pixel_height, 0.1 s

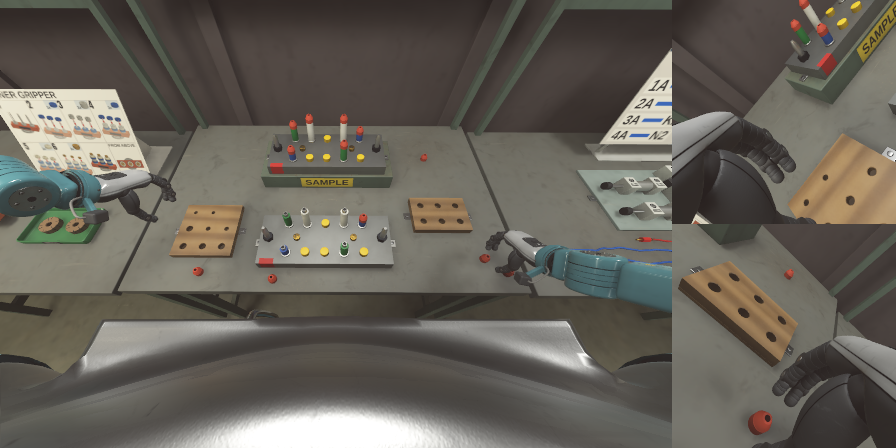R 431 567 224, 0 100 0, 7 0 100, 47, tips 15 15 124, 24 77 125, 6 77 125. L -421 443 305, 0 100 0, -23 0 -97, 45, tips 15 -16 124, 24 -77 125, 7 -77 125. Base. Head 0 60. Camera 636, 0 87 50, 100 0 0

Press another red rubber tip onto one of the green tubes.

R511264055500509500499t500500500i499500500m500500500 L159206192500500500499t500500500i500500500m500500500 B500500500
